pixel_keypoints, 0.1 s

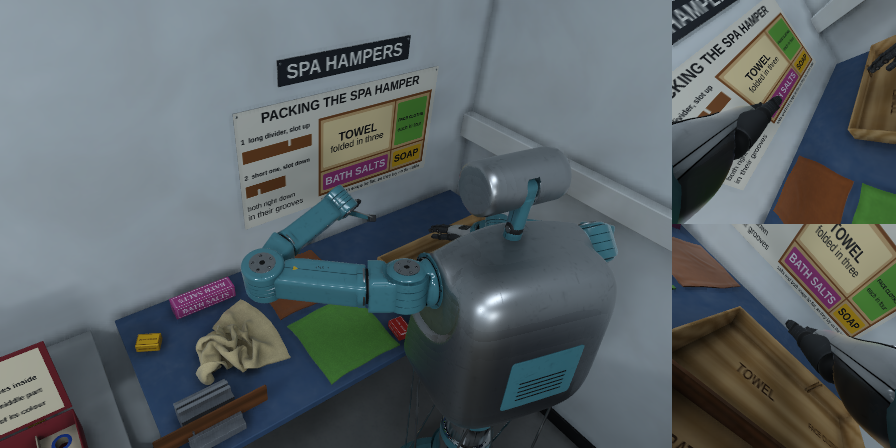R 382 92 1659, -10 73 68, -57 -60 55, 30, tips 56 104 74, 27 144 97, 4 154 102. L 22 5 1455, -2 68 73, -2 73 -68, 29, tips 56 -104 74, 27 -144 96, 4 -153 102. Base. Camera 1200, 2 -80 -60

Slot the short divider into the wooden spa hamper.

R605500486601546486594534485t499500500i500499501m500500500 L508456500506512498507490502t499500500m500500500 B500500500
